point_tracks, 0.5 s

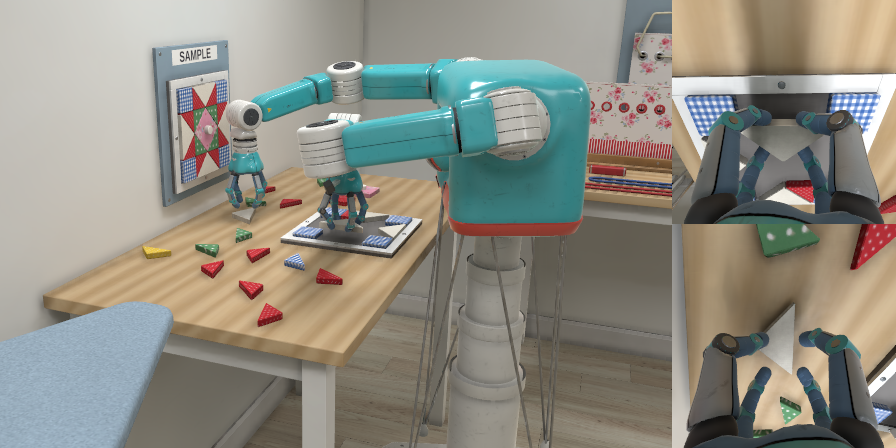R -220 -57 1766, 0 95 31, 68 22 -70, 48, tips 0 -31 123, 31 0 123, 0 31 123, -30 0 123. L 16 -1 1597, -1 95 30, -92 11 -38, 44, tips 0 26 121, 27 0 122, 0 -31 122, -30 0 122. Base. Camera 535, 1 -95 -31
0: (244.6, 152.6, 1.729)
1: (238.4, 197.4, 1.790)
2: (254.6, 202.9, 1.742)
3: (0.000, -0.031, 0.123)
4: (0.031, 0.000, 0.123)
5: (0.000, 0.031, 0.123)
6: (-0.030, 0.000, 0.123)
10: (343.0, 170.5, 1.560)
11: (329.0, 224.3, 1.584)
12: (355.0, 221.2, 1.609)
13: (0.000, 0.026, 0.121)
14: (0.027, 0.000, 0.122)
15: (0.000, -0.031, 0.122)
16: (-0.030, 0.000, 0.122)
base: (0.000, 0.000, 0.000)

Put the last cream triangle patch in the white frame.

0: (243.6, 156.6, 1.733)
1: (235.2, 200.4, 1.800)
2: (256.1, 207.7, 1.739)
3: (0.000, -0.041, 0.123)
4: (0.041, 0.000, 0.123)
5: (0.000, 0.041, 0.123)
6: (-0.040, 0.000, 0.123)
10: (343.3, 178.6, 1.560)
11: (332.4, 231.8, 1.588)
12: (352.2, 229.1, 1.607)
13: (0.000, 0.009, 0.114)
14: (0.001, -0.004, 0.109)
15: (-0.004, 0.004, 0.103)
16: (0.004, -0.004, 0.103)
base: (0.000, 0.000, -0.001)
